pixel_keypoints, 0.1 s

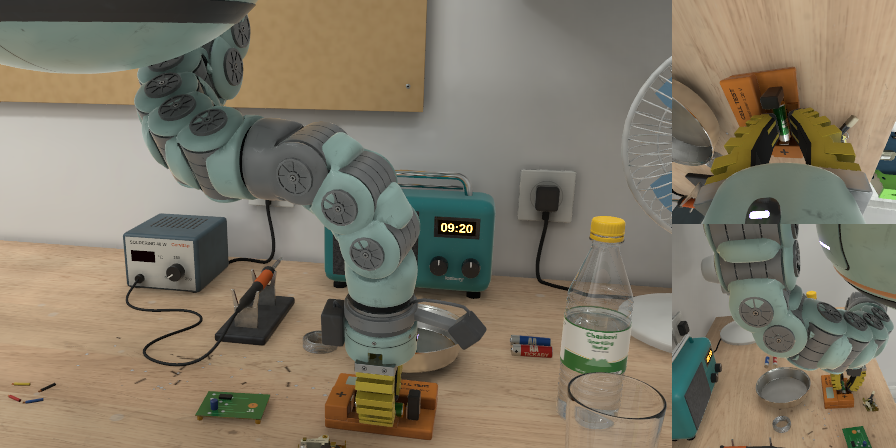R 46 178 701, 3 90 43, -21 43 -88, 14. Camera 393, 0 -96 -27

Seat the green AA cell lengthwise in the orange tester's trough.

R544606499547734506540778492
